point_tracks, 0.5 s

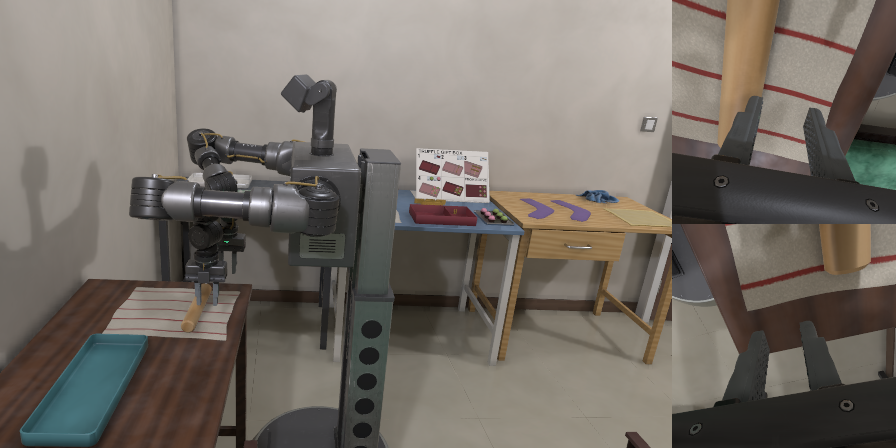R -358 150 1732, -5 94 32, -100 -4 -4, 28. L -378 225 1537, -6 94 33, 100 5 4, 37. Base. Camera 1584, 6 -94 -33
0: (226.5, 234.3, 1.694)
1: (234.3, 268.6, 1.733)
2: (219.6, 268.0, 1.731)
10: (205.5, 262.2, 1.498)
11: (216.1, 300.1, 1.538)
12: (196.6, 299.2, 1.536)
base: (0.000, 0.000, 0.000)

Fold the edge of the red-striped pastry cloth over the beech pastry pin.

0: (232.7, 250.2, 1.676)
1: (240.4, 284.5, 1.716)
2: (225.6, 283.9, 1.713)
10: (219.0, 282.3, 1.452)
11: (227.8, 320.8, 1.492)
12: (211.7, 320.3, 1.490)
